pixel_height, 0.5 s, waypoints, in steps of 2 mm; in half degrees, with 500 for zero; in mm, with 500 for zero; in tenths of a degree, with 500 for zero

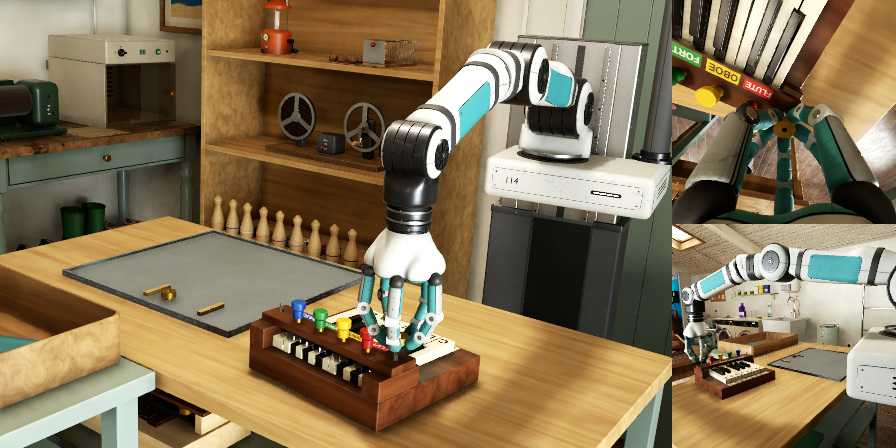R 107 432 1030, -1 100 0, 34 0 -94, 22, tips 0 -18 147, 17 -5 146, 11 16 147, -12 16 147, -17 -5 146. Base. Camera 1358, 1 26 96, 100 -5 0

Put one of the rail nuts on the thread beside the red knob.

R397333463500500500485t500514493i484508490m489484489r512482489l517504490 B500500500
